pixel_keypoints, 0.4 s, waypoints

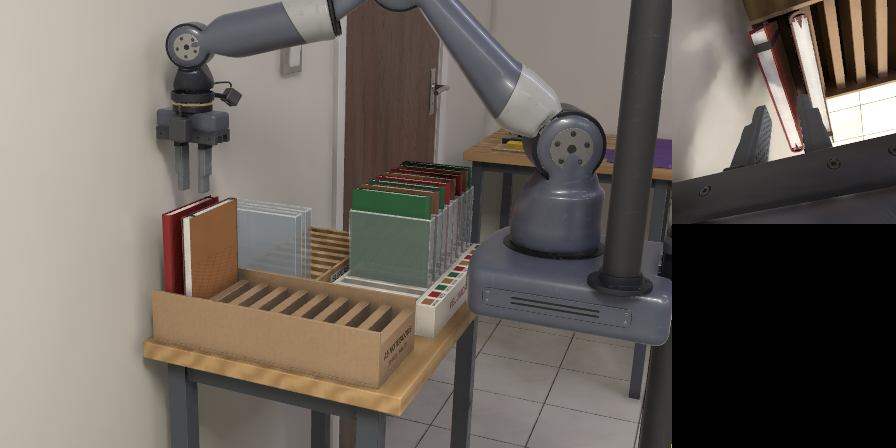R -234 -66 1361, -3 96 28, 91 14 -38, 28. Base. Camera 564, 2 -96 -28

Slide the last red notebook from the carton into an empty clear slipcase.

R357376511 B500500500
